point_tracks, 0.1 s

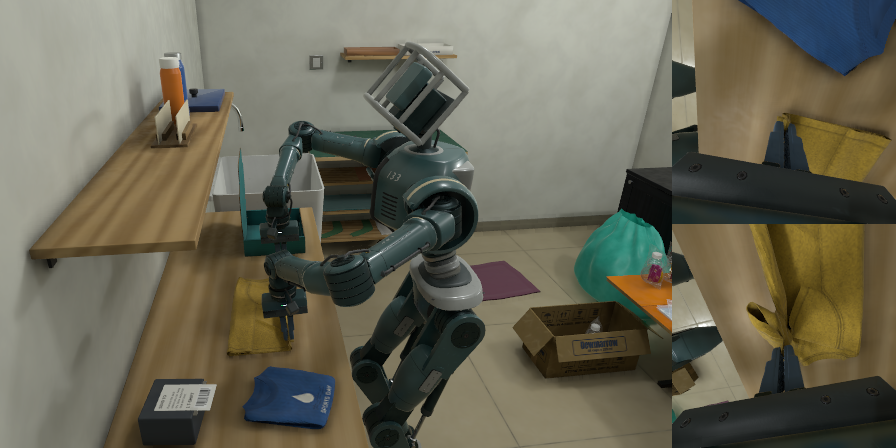R -163 111 1552, 4 91 42, -99 9 -10, 4. L -123 287 1337, 6 90 42, -99 11 -9, 4. Base. Camera 866, 0 -91 -42
0: (277.7, 223.6, 1.501)
1: (285.0, 259.3, 1.553)
2: (277.1, 260.0, 1.550)
10: (282.7, 294.2, 1.286)
11: (283.1, 333.8, 1.336)
12: (292.1, 332.6, 1.338)
base: (0.000, 0.000, 0.000)

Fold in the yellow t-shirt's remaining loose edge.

0: (270.2, 224.8, 1.500)
1: (280.1, 260.0, 1.551)
2: (271.7, 261.2, 1.549)
10: (279.3, 294.9, 1.285)
11: (281.7, 334.3, 1.336)
12: (289.4, 333.1, 1.337)
